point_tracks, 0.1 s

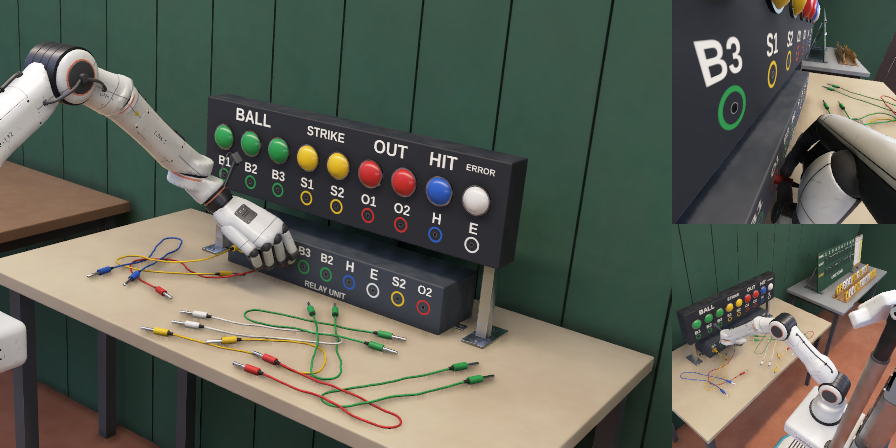R -128 89 2036, 25 72 65, 79 24 -57, 0, tips 22 52 154, 26 80 157, 9 65 89, -14 61 79, -32 59 72. Base. Camera 755, 7 -95 -30
0: (261.5, 224.2, 1.958)
1: (274.4, 261.5, 2.042)
2: (281.1, 263.9, 2.030)
3: (0.022, 0.052, 0.154)
4: (0.026, 0.080, 0.157)
5: (0.009, 0.065, 0.089)
6: (-0.014, 0.061, 0.079)
7: (-0.032, 0.059, 0.072)
base: (0.000, 0.000, 0.000)

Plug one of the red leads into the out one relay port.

0: (261.3, 224.8, 1.957)
1: (273.8, 262.2, 2.041)
2: (281.1, 264.8, 2.029)
3: (0.022, 0.050, 0.154)
4: (0.026, 0.081, 0.157)
5: (0.009, 0.064, 0.088)
6: (-0.015, 0.062, 0.079)
7: (-0.031, 0.059, 0.073)
